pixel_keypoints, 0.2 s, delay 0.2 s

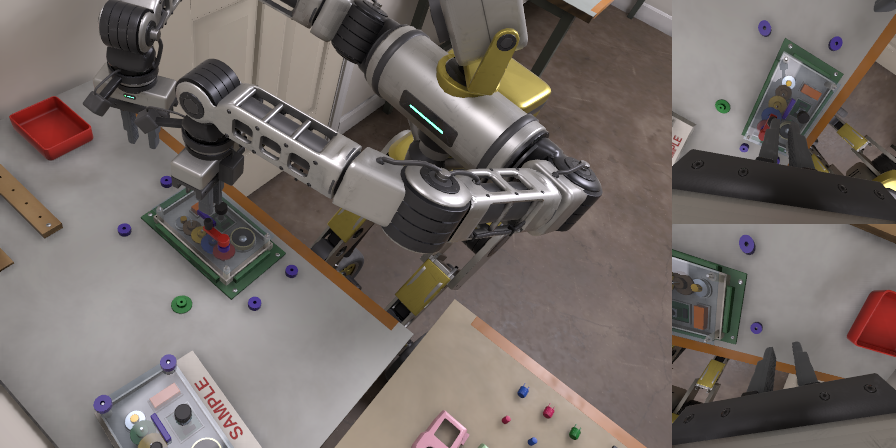R -322 -145 880, -18 59 78, -97 -25 -4, 24. L -189 -35 792, -18 59 79, 42 -68 61, 13. Base. Camera 737, 18 -59 -78

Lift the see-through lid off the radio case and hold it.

R300284500321375500295365500 L369383528378458523362474526 B500500500
